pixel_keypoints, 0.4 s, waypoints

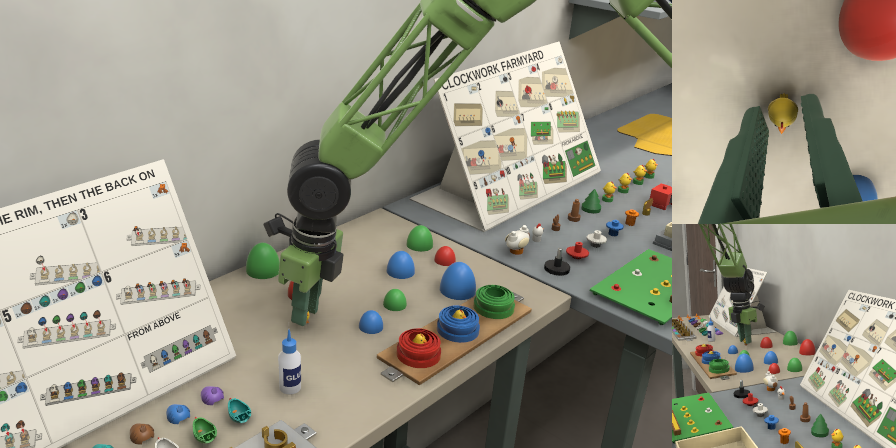R -49 144 1201, -11 85 51, 45 -41 79, 26. Base. Camera 699, 1 -88 -47

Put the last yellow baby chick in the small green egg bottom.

R466531502455640502478623495 B500500500
